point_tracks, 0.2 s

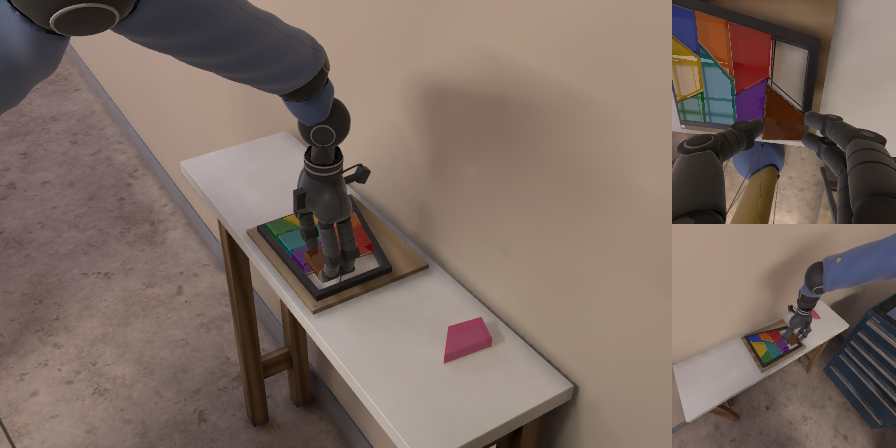R -23 53 1225, -2 76 65, 50 57 -65, 49, tips 0 -37 176, 15 35 178, -15 35 178. Base. Camera 820, -3 -82 -58
0: (322.1, 198.7, 1.147)
1: (311.5, 242.2, 1.248)
2: (331.5, 267.0, 1.203)
3: (0.000, -0.037, 0.176)
4: (0.015, 0.035, 0.178)
5: (-0.015, 0.035, 0.178)
base: (0.000, 0.000, 0.000)

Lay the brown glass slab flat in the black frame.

0: (320.2, 203.3, 1.152)
1: (313.1, 249.1, 1.248)
2: (328.8, 268.3, 1.212)
3: (0.000, -0.014, 0.169)
4: (0.015, 0.017, 0.173)
5: (-0.015, 0.017, 0.173)
